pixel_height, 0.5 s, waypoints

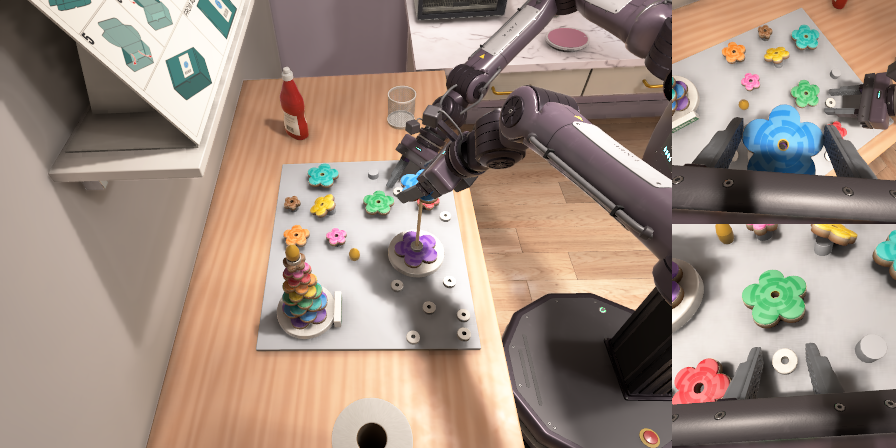R 92 829 786, -56 71 -44, -62 0 79, 43. L 106 619 604, -46 79 41, 63 -4 78, 81. Camera 856, -6 77 64, 100 7 0

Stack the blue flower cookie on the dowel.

R398188026500500500500 L414219124500500500497
